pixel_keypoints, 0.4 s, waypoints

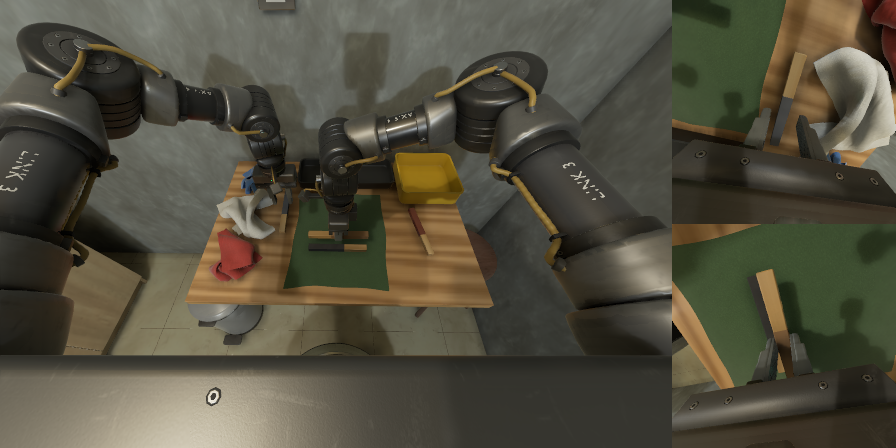R 7 25 646, 0 58 82, 2 -82 58, 19. L -165 -75 706, 0 57 82, -100 4 -2, 37. Base. Head 0 55. Camera 602, 0 -57 -82

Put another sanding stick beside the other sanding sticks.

R501481538500523541500514524 L440437565440476557457476556 B500500500
